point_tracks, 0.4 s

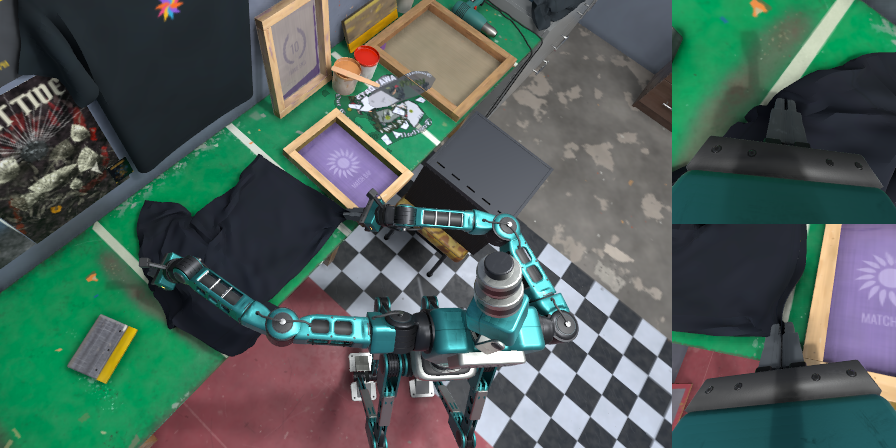R 43 -32 1402, -77 -4 64, 40 -82 42, 6. L -543 146 1286, -72 11 68, 26 -87 43, 3. Camera 1319, 14 -40 -91
0: (378.8, 214.2, 1.325)
1: (346.7, 216.4, 1.397)
2: (349.7, 209.9, 1.408)
10: (172.0, 270.2, 1.204)
11: (154.9, 268.3, 1.291)
12: (151.6, 275.2, 1.281)

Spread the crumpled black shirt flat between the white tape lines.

0: (378.7, 214.2, 1.325)
1: (346.6, 216.2, 1.397)
2: (349.5, 210.0, 1.408)
10: (168.7, 270.7, 1.186)
11: (150.8, 268.3, 1.271)
12: (147.1, 276.0, 1.260)
